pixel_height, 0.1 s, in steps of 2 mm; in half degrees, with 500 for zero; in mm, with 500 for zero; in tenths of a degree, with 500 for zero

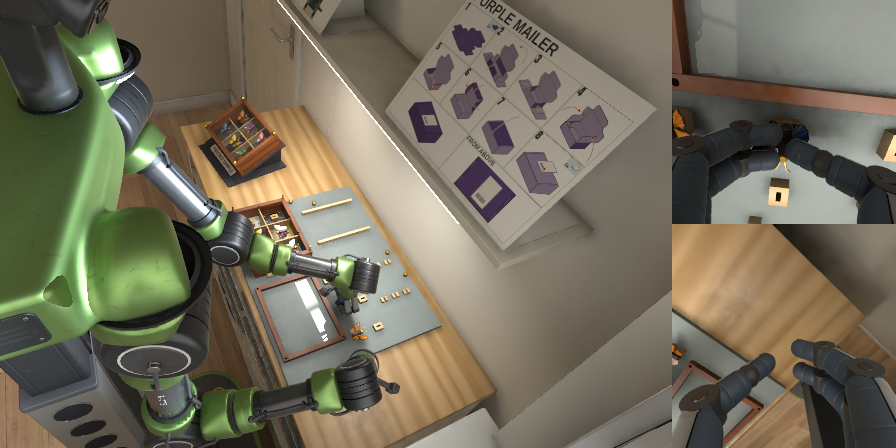R 155 1017 388, 0 100 1, -33 1 -94, 14, tips 0 -16 146, 12 15 147, -12 15 147. L 149 1152 698, 2 100 -4, -43 5 90, 3, tips 0 10 128, 12 -10 130, -12 -10 130. Base. Camera 1982, 8 75 66, 99 -11 0

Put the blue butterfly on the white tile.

R353392482500500500499t500500500i500500500m500499500 L341303417500500500497t500497500i500502499m500502499 B500500500
